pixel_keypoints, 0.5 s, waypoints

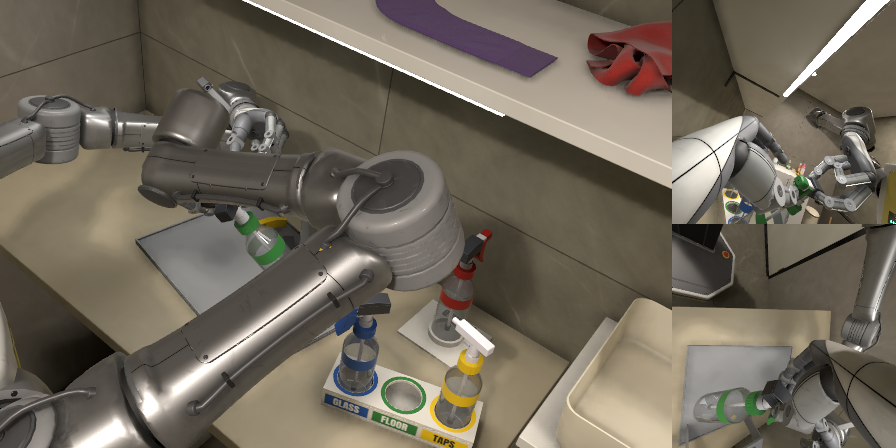R -172 -33 1082, 49 27 83, -87 16 46, 17, tips 16 33 134, 24 65 135, 7 66 135, -11 47 60. L -147 -107 1156, -19 75 -63, -86 18 47, 21, tips 14 -25 134, 17 -77 135, 7 -47 80, -11 -43 71. Base. Camera 976, 10 -77 -63

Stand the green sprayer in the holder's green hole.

R362427524426465511416465509t514533486i498481492m499485493r500500500 L429333500400407501422398499t500500500i499500500m500500500r500500500 B501500500
